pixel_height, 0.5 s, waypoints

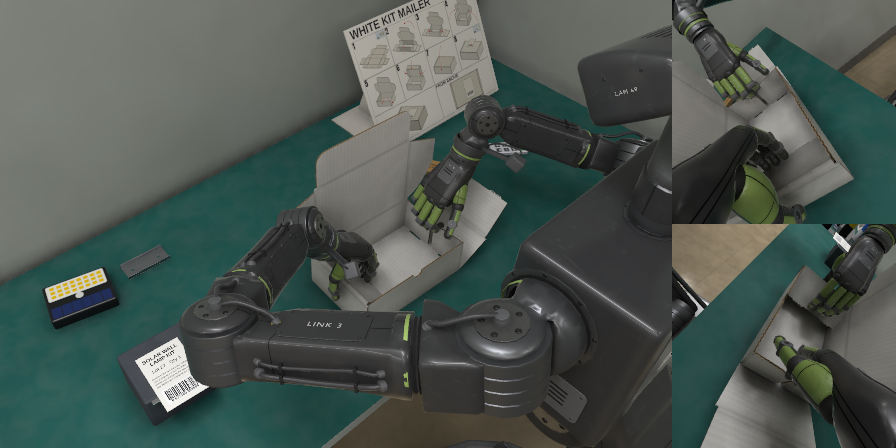R 233 919 918, 20 97 14, -81 24 -54, 0, tips 64 96 80, 23 80 105, 5 83 111, -13 78 106, -31 68 91. L 32 932 758, -2 100 -3, -76 -4 -65, 57, tips 15 -10 124, 21 -82 125, 4 -82 125, -12 -82 122, -28 -83 109. Base. Camera 989, 0 71 70, 100 0 0

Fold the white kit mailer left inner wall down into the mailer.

R451219063500501497500t500500500i501503502m500500500r498503503l500500500 L347291038495500506476t501483499i500512499m500505500r500510499l500510500 B500500500
